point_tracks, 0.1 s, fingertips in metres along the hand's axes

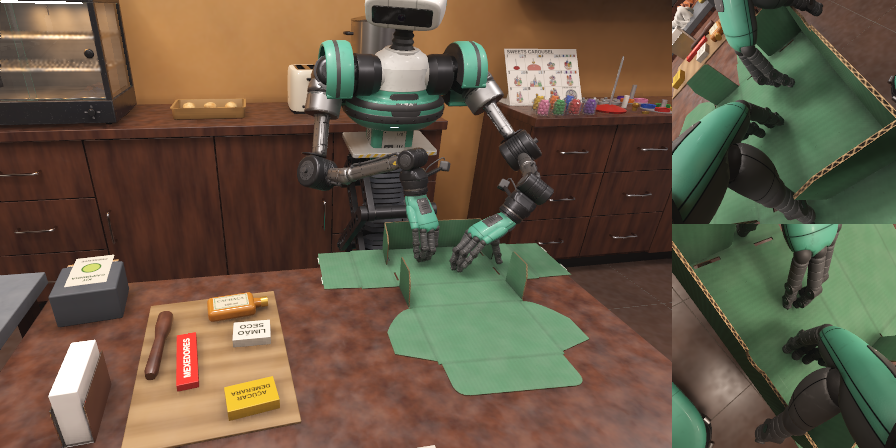R 211 47 1157, -19 70 69, 45 68 -57, 90, tips 14 -7 124, 21 98 125, 3 97 125, -13 99 122, -28 99 105. L 352 94 1107, -2 91 42, 99 -5 16, 96, tips 15 13 123, 21 -104 125, 5 -111 126, -13 -103 122, -28 -103 103. Base. Camera 1331, 2 -90 -44
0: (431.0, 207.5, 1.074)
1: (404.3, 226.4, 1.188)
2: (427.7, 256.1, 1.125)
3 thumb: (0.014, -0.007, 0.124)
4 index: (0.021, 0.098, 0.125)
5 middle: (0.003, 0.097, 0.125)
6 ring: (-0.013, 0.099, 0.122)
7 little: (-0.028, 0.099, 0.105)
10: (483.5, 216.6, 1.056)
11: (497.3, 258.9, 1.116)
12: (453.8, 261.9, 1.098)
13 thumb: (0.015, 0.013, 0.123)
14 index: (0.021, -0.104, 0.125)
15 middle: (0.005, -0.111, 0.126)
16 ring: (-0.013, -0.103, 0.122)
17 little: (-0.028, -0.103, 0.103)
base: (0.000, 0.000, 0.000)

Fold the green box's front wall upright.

0: (431.2, 212.9, 1.076)
1: (405.2, 231.5, 1.187)
2: (425.2, 258.3, 1.135)
3 thumb: (0.015, 0.000, 0.126)
4 index: (0.021, 0.099, 0.125)
5 middle: (0.005, 0.100, 0.126)
7 little: (-0.028, 0.100, 0.105)
10: (489.1, 212.2, 1.044)
11: (501.2, 254.4, 1.105)
12: (461.4, 257.5, 1.091)
13 thumb: (0.015, 0.000, 0.125)
14 index: (0.021, -0.093, 0.126)
15 middle: (0.004, -0.096, 0.126)
16 ring: (-0.013, -0.092, 0.122)
17 little: (-0.028, -0.094, 0.108)
